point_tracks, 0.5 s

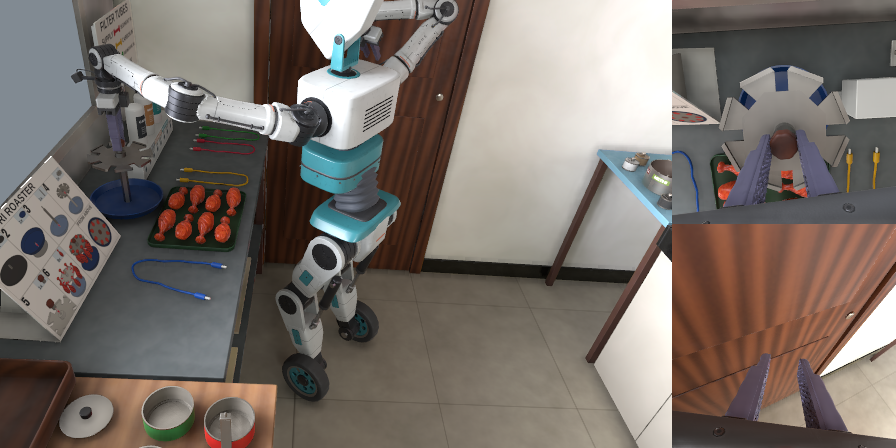R 140 -650 1965, 28 25 93, 86 37 -36, 36. L -647 -239 1523, -10 81 58, -12 -59 80, 32. Base. Camera 1793, 10 -81 -58
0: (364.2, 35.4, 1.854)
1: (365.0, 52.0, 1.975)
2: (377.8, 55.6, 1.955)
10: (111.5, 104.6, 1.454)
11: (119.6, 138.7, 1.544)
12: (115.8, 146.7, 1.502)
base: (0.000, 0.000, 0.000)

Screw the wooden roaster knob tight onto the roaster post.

0: (364.2, 35.4, 1.854)
1: (365.0, 51.9, 1.975)
2: (377.9, 55.5, 1.955)
10: (111.5, 104.5, 1.454)
11: (121.3, 142.0, 1.528)
12: (114.2, 143.3, 1.518)
